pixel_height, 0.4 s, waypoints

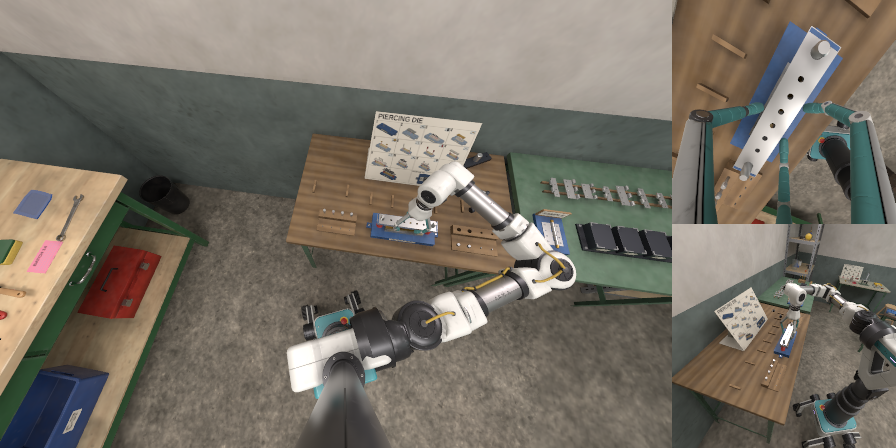R 286 850 337, 1 100 1, -15 1 -99, 67, tips 0 -42 199, 34 20 199, -34 20 200. Base. Camera 939, 0 93 37, 100 1 0

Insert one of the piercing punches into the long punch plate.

R408222110501500500497t500503500i500500500m500500500 B499500500
